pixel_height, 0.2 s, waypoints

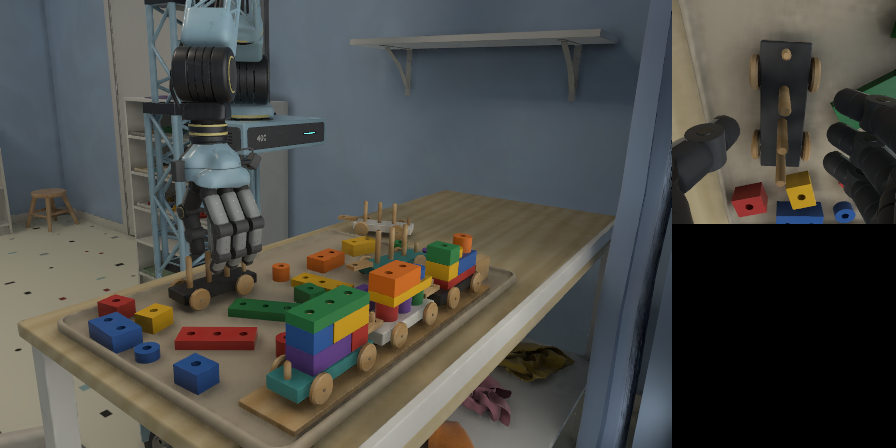R -195 266 811, 1 100 0, 74 -1 -67, 73, tips 0 -49 176, 30 48 178, 0 47 178, -30 48 178. Base. Camera 357, 1 26 97, 100 -2 0

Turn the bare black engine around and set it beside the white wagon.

R214265062500500500501t500500500i500500500m500500500r500500500 B500500500
